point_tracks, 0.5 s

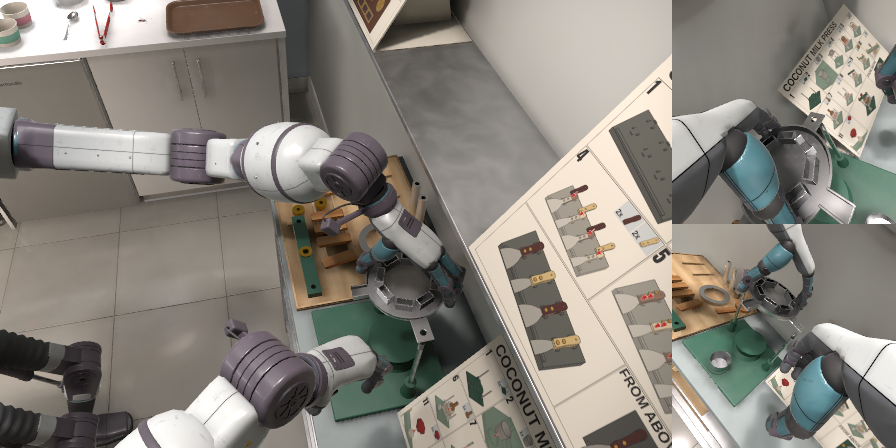R 5 258 813, -2 65 76, 84 -40 37, 65, tips 21 15 153, 30 100 155, 6 101 154. L 126 105 937, 0 66 75, -93 -29 25, 119, tips 21 26 145, 30 -139 148, 6 -136 151. Base. Camera 1027, 2 -65 -76
0: (340.4, 353.8, 0.722)
1: (314.8, 404.2, 0.797)
2: (360.9, 375.8, 0.828)
3: (0.021, 0.015, 0.153)
4: (0.030, 0.100, 0.155)
5: (0.006, 0.101, 0.154)
10: (413.3, 239.4, 0.846)
11: (369.0, 270.0, 0.954)
12: (443.7, 294.4, 0.919)
13: (0.021, 0.026, 0.145)
14: (0.030, -0.139, 0.148)
15: (0.006, -0.136, 0.151)
base: (0.000, 0.000, 0.000)

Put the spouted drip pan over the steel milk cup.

0: (340.1, 352.8, 0.722)
1: (314.4, 403.4, 0.797)
2: (360.9, 374.8, 0.828)
3: (0.021, 0.014, 0.153)
10: (412.6, 246.3, 0.849)
11: (368.9, 276.4, 0.957)
12: (443.4, 300.7, 0.921)
13: (0.020, 0.019, 0.148)
14: (0.030, -0.127, 0.152)
15: (0.007, -0.127, 0.153)
